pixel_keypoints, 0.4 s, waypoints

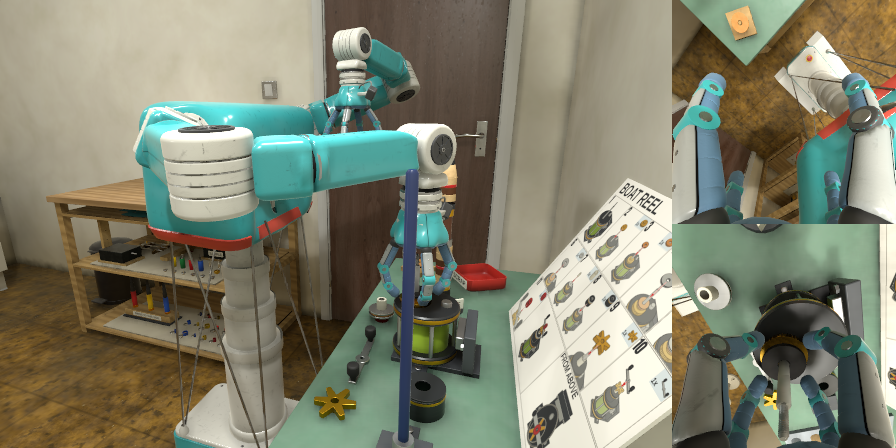R 124 99 609, 1 96 27, 10 26 -96, 53, tips 0 -33 123, 32 0 123, 0 33 123, -33 0 123. L 40 -199 948, 2 96 27, -33 26 -91, 126, tips 0 73 123, 73 0 123, 0 -73 123, -73 0 123. Base. Camera 372, -2 -96 -27

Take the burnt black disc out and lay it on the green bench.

R582482500573582493585608507t500505500i495500500m500496500r504500500 L515296500 B501500500
